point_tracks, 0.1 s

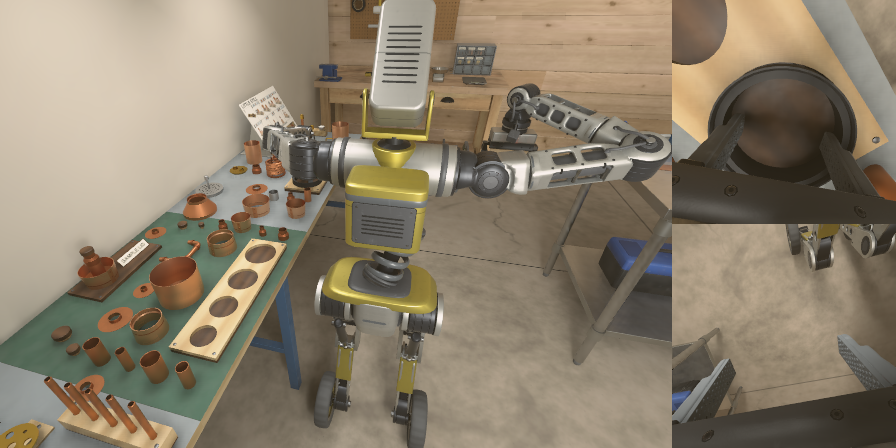R 490 -157 991, 2 82 57, -97 -12 20, 110. L -129 -204 1510, 1 82 57, 40 52 -76, 81. Base. Camera 720, -2 -82 -57
0: (512.9, 129.6, 0.923)
1: (525.3, 171.5, 0.978)
2: (478.0, 167.7, 1.004)
10: (304.4, 152.2, 1.442)
11: (310.0, 182.3, 1.472)
12: (302.4, 172.9, 1.548)
base: (0.000, 0.000, 0.000)

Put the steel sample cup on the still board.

0: (512.9, 129.6, 0.923)
1: (525.4, 171.5, 0.978)
2: (478.0, 167.7, 1.004)
10: (303.8, 147.9, 1.430)
11: (309.4, 178.3, 1.460)
12: (301.8, 169.0, 1.536)
